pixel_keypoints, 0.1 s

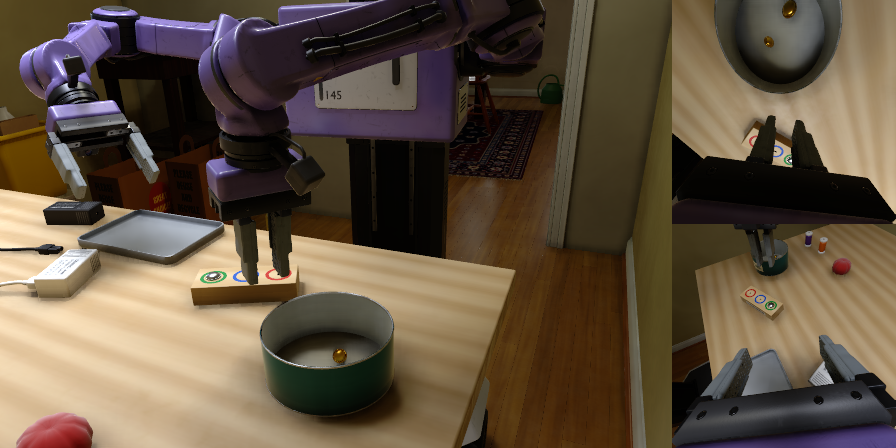R -308 -64 744, 54 80 -26, -69 25 -68, 94. L -78 46 585, 1 90 43, -90 20 -40, 25. Camera 1126, -5 -92 -39

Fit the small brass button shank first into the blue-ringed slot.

R246336500 L464429410446596432491591410
